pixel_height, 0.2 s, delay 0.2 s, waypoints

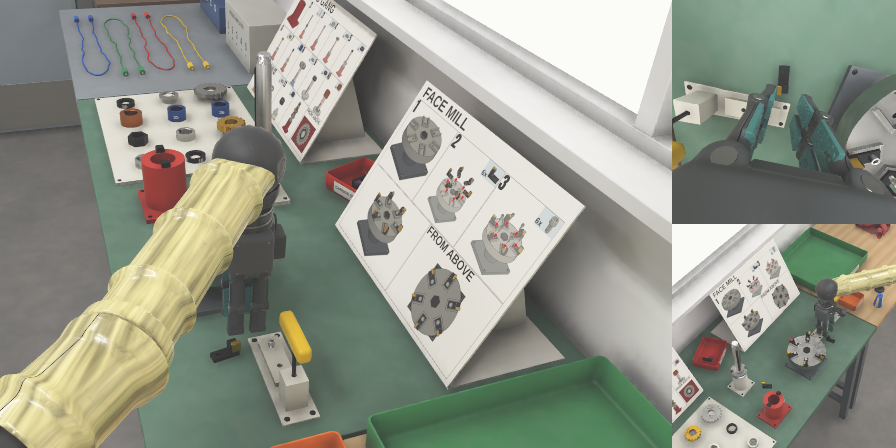R -93 634 758, -4 100 -1, -30 -1 95, 29. Camera 700, 3 54 84, 100 -5 0

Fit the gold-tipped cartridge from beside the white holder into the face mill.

R222325055501478495499
